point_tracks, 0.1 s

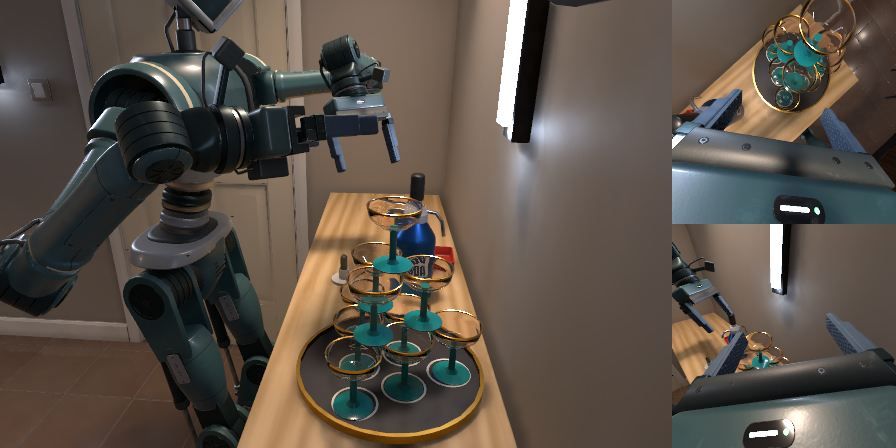R -1 -109 561, 81 -16 56, 57 3 -82, 110. L 61 -119 888, 25 97 -5, -87 20 -46, 110. Base. Camera 588, -1 -93 -37
0: (241.1, 137.1, 0.493)
1: (306.1, 138.2, 0.614)
2: (368.9, 123.4, 0.507)
10: (351.3, 98.9, 0.894)
11: (337.6, 164.7, 0.859)
12: (395.3, 155.0, 0.918)
base: (0.000, 0.000, 0.000)

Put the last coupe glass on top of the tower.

done
